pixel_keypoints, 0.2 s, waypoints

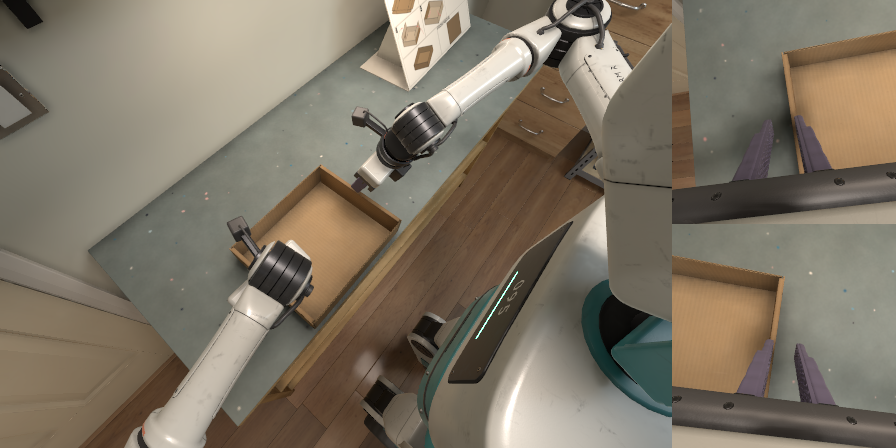R 62 -101 720, -24 17 96, 65 -71 29, 32. L -145 119 609, -31 24 92, 65 -65 39, 32. Base. Camera 688, -1 -46 -89

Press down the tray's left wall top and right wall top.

R561376452522432438545395469 L415599398433567431397624416 B500500500
